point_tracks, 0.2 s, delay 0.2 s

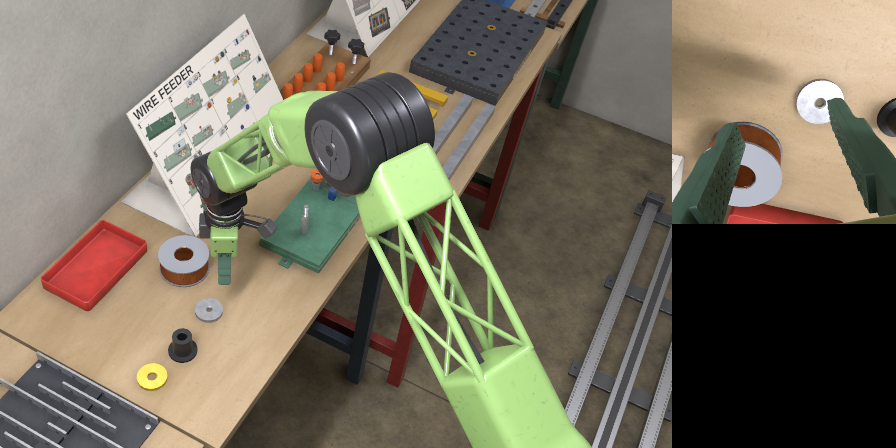R -211 79 1637, -9 68 72, 7 73 -68, 64. Base. Camera 1352, 9 -69 -72
0: (223.7, 221.5, 1.550)
1: (224.0, 248.2, 1.665)
2: (223.4, 282.1, 1.608)
base: (0.000, 0.000, 0.000)

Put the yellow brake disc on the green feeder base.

0: (187.6, 262.2, 1.495)
1: (190.0, 287.2, 1.610)
2: (189.5, 323.6, 1.553)
